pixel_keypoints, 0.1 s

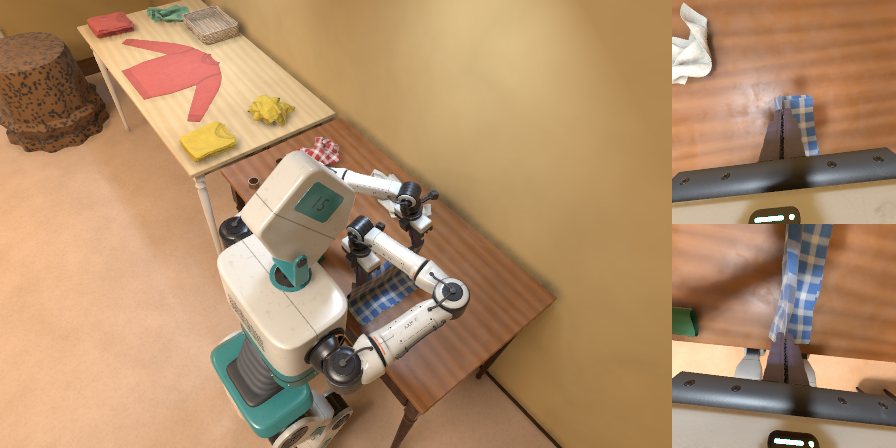R 80 179 1413, 5 64 77, 59 60 -54, 2. L 276 65 1516, 22 59 77, 58 56 -59, 2. Base. Camera 2118, 3 -64 -77

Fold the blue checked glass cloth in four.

R519549517519579514521582518 L570495517575528517573525513 B500500500
